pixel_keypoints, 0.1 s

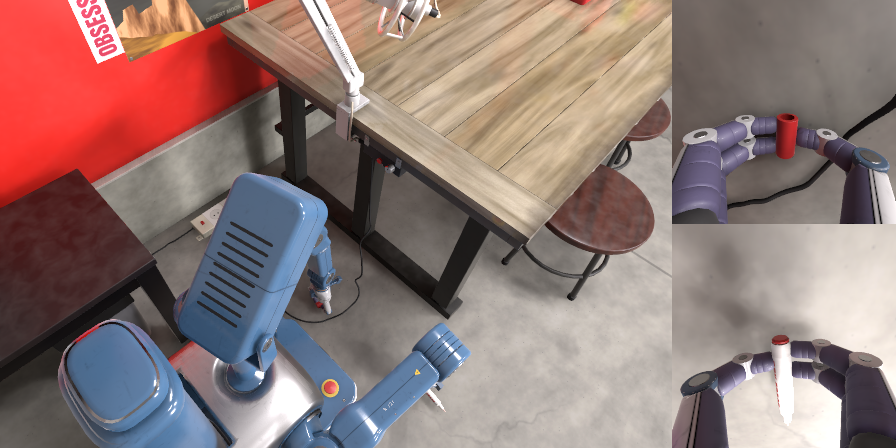R 285 530 1432, -3 58 81, 80 -47 36, 11, tips 0 -16 129, 12 12 130, -12 12 129. L -56 293 1613, -4 58 81, 50 72 -49, 14, tips 0 18 129, 12 -13 130, -12 -13 130. Camera 1491, 3 -58 -81

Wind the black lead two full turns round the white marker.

R595714482584735485589729482t500519487i500484490m500484490 L484592491485618493483611489t500490495i500508496m500508496
